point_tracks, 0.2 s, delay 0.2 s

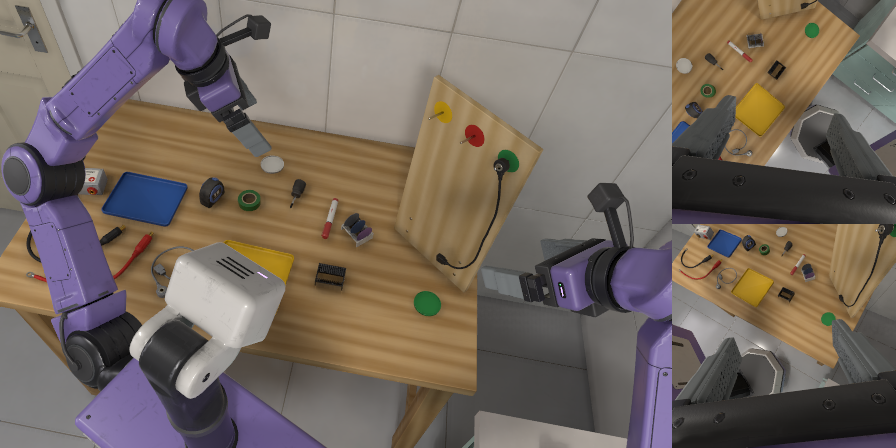R 243 51 684, -41 -4 91, 87 -32 37, 94. L -129 -156 811, 34 43 83, 29 79 -53, 94. Base. Camera 1157, 7 -60 -80
0: (601.6, 274.8, 0.575)
1: (488.2, 278.2, 0.663)
2: (552.9, 247.7, 0.705)
10: (209.3, 69.4, 0.711)
11: (259.4, 148.6, 0.780)
12: (244.0, 97.5, 0.841)
base: (0.000, 0.000, 0.000)

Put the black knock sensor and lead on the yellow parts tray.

0: (601.0, 276.8, 0.572)
1: (487.3, 279.8, 0.660)
2: (552.4, 249.0, 0.702)
10: (207.2, 70.2, 0.708)
11: (257.9, 149.4, 0.778)
12: (242.5, 98.0, 0.838)
base: (0.048, 0.000, -0.015)
